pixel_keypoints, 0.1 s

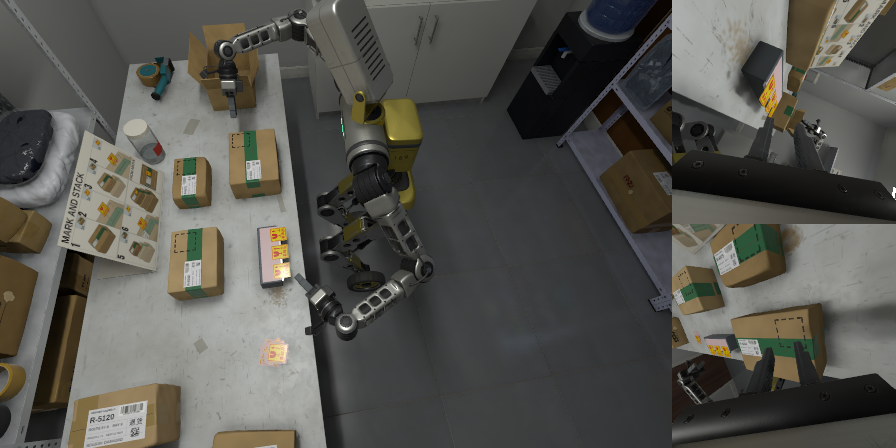R -378 -408 1265, -2 85 52, -19 -52 84, 28. L -108 175 1066, -66 -53 53, -23 -52 -82, 29. Base. Camera 1138, 3 -47 -88

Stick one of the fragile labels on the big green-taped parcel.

R392285504396339504397335504 L489622504462580504467589504
